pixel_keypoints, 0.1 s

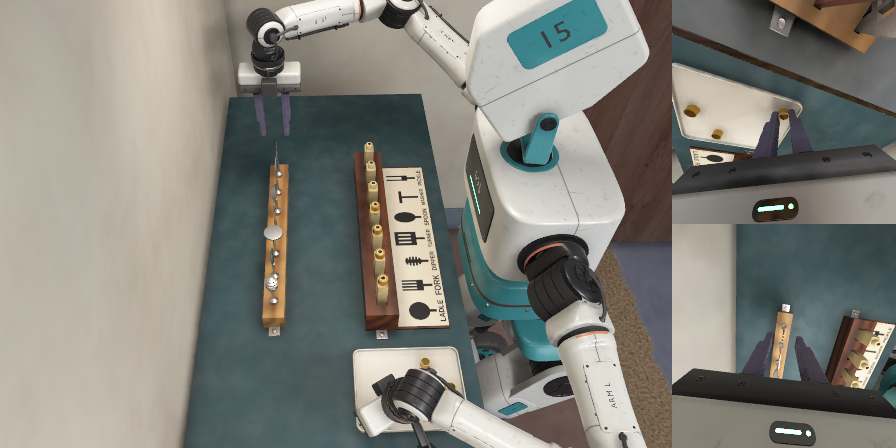R -140 -218 1424, 0 66 75, 100 -2 2, 42. L 69 344 1134, -20 37 91, -85 40 -35, 18. Base. Camera 1106, 0 -66 -75

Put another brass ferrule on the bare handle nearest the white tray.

R434293500 L558733494533754496547741494 B500500500
